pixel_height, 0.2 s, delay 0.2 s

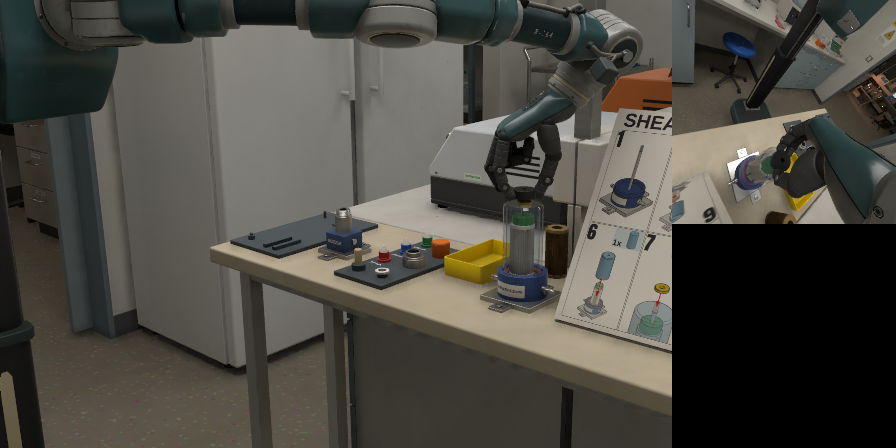R 249 303 1198, 0 100 -1, -99 0 11, 22, tips 14 29 123, 23 67 125, 6 66 123, -10 40 63, -21 40 57. Base. Camera 462, -1 27 96, 100 4 0

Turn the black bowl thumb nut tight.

R523188161501607500485t505530489i498484496m499487496r500500496l500501497 B500500500
